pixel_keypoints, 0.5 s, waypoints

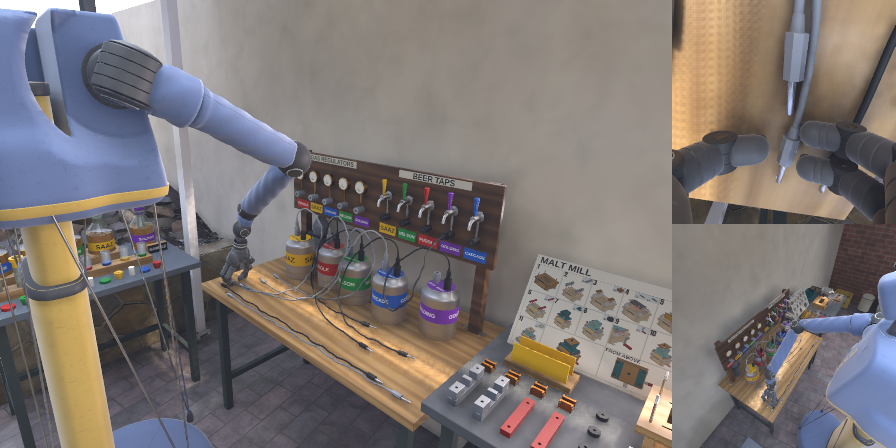R -448 257 1877, -19 89 41, -58 23 -78, 22, tips 0 -23 158, 15 22 160, -15 21 160. Base. Camera 845, 2 -95 -31

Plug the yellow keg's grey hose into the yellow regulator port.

R403553498404586497397590497t500499501i500499500m500500500 B500500500
